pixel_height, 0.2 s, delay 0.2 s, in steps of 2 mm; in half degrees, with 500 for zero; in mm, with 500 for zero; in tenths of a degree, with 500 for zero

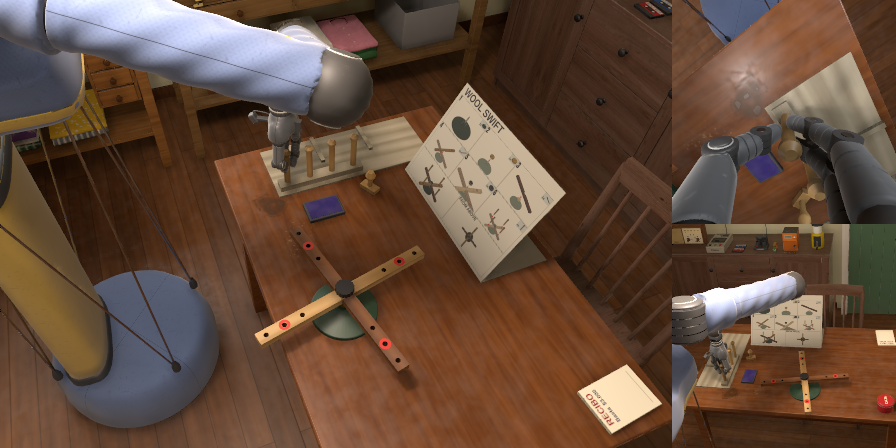R -124 1056 1100, 0 100 0, 26 0 96, 3, tips 0 -13 176, 15 12 177, -15 12 178. Base. Camera 1917, 1 77 64, 100 -1 0

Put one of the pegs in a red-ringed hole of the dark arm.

R285156441501500500497t500507497i500495498m500495498 B500500500
